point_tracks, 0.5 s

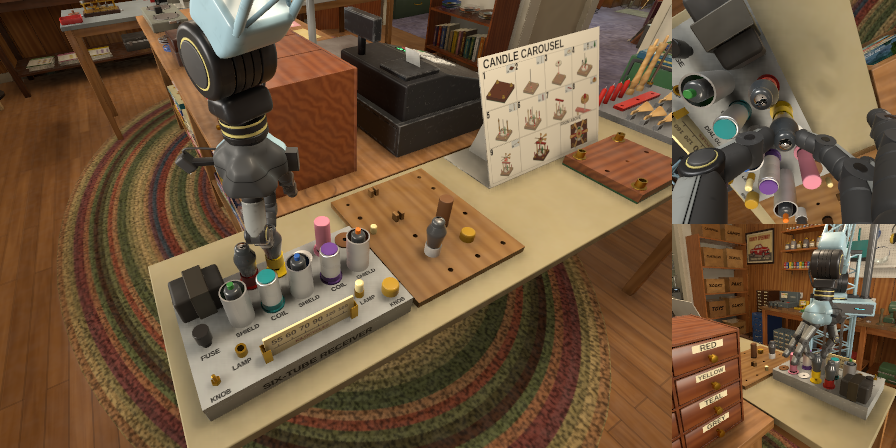R -113 7 600, 3 71 70, 1 -70 71, 20, tips 0 -22 175, 30 98 175, 0 21 178, -30 102 174. Camera 560, -3 -73 -68
0: (253.3, 168.2, 0.516)
1: (264.9, 236.2, 0.586)
2: (268.3, 219.0, 0.614)
3: (0.000, -0.022, 0.175)
4: (0.030, 0.098, 0.175)
5: (0.000, 0.021, 0.178)
6: (-0.030, 0.102, 0.174)

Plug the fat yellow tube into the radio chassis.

0: (255.1, 175.8, 0.523)
1: (267.0, 238.7, 0.599)
2: (269.1, 227.9, 0.617)
3: (0.000, 0.013, 0.157)
4: (0.030, 0.098, 0.176)
5: (0.000, -0.031, 0.145)
6: (-0.030, 0.108, 0.169)
